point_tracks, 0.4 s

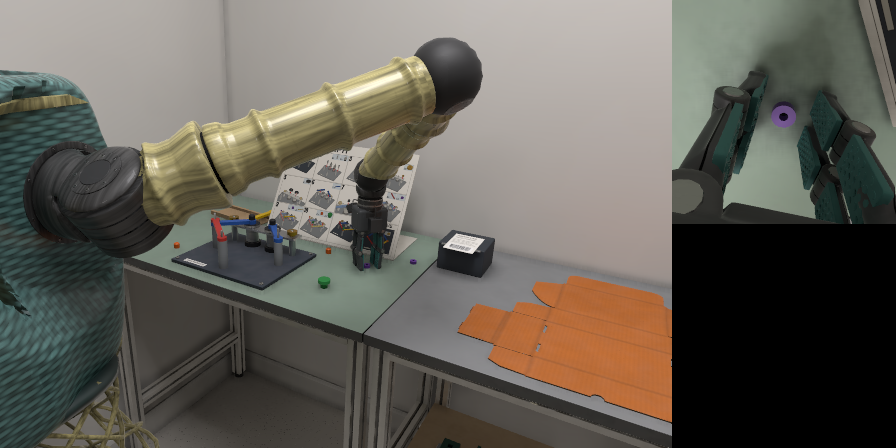R 81 94 1335, -3 94 34, 95 -8 31, 36. Base. Camera 563, 3 -94 -34
0: (368.4, 215.6, 1.295)
1: (356.1, 260.2, 1.326)
2: (376.0, 257.9, 1.344)
base: (0.000, 0.000, 0.000)

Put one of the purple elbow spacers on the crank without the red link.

0: (368.5, 215.5, 1.295)
1: (362.7, 259.3, 1.332)
2: (369.8, 258.5, 1.338)
